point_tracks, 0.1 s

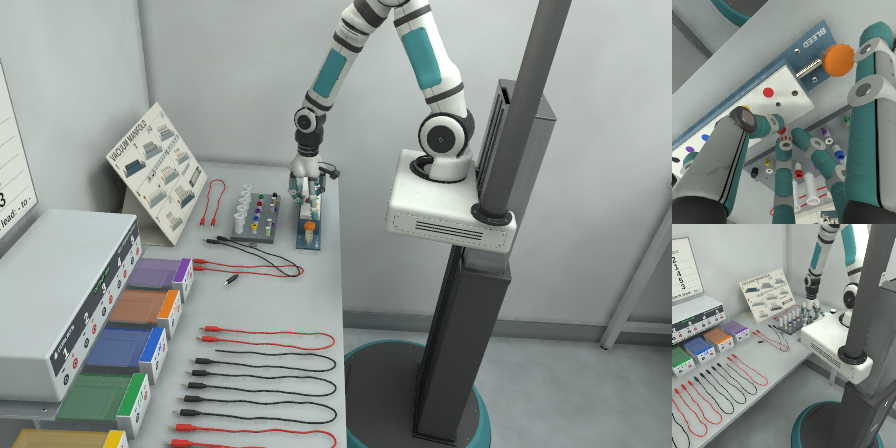R -92 -74 1475, -9 84 54, -100 -8 -5, 13, tips 0 -14 145, 100 -33 140, 8 12 146, -9 12 146, -100 -32 140. Base. Camera 843, 9 -84 -53
0: (306.3, 161.3, 1.411)
1: (309.4, 198.4, 1.476)
2: (298.2, 197.6, 1.474)
3: (0.000, -0.014, 0.145)
4: (0.100, -0.033, 0.140)
5: (0.008, 0.012, 0.146)
6: (-0.009, 0.012, 0.146)
7: (-0.100, -0.032, 0.140)
base: (0.000, 0.000, 0.000)

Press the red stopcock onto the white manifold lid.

0: (313.4, 163.1, 1.408)
1: (314.1, 200.1, 1.473)
2: (307.4, 199.6, 1.472)
3: (0.000, 0.011, 0.127)
5: (-0.006, -0.008, 0.130)
6: (0.006, -0.008, 0.129)
